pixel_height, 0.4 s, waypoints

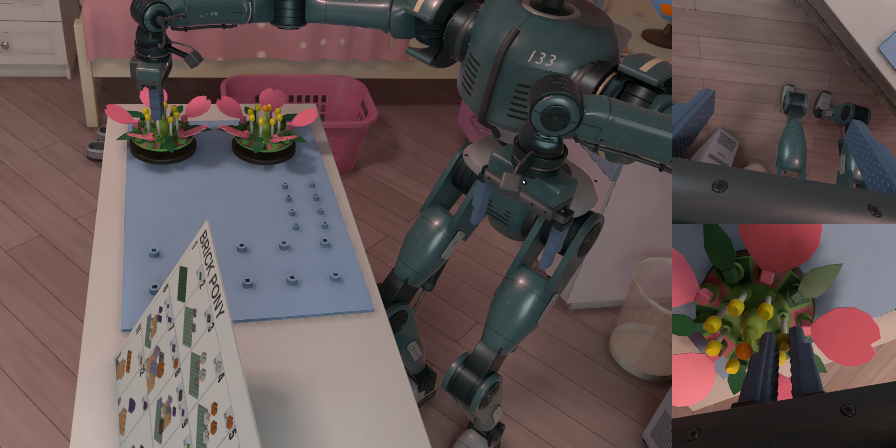R -292 745 1288, 0 100 0, -1 0 -100, 11. L 308 601 777, 0 100 0, -67 0 74, 110. Base. Camera 858, 6 61 79, 99 -10 0

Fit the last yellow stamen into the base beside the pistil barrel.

R157114103500500500489 L510236257 B500500500
